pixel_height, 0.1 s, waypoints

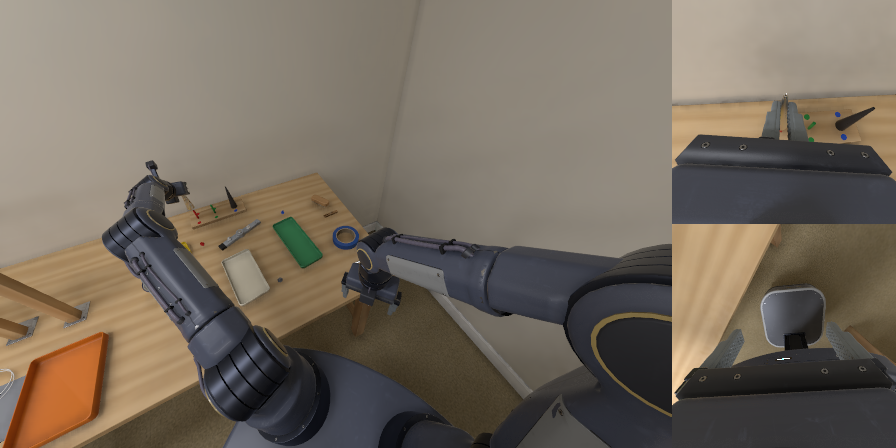R 83 563 246, 0 100 0, 93 0 -38, 110. L -624 573 700, -28 63 73, 94 1 35, 9. Base. Camera 755, 0 74 68, 100 0 0

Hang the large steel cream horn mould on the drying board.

R367300192500500500500 L180193169500501500491 B500500500
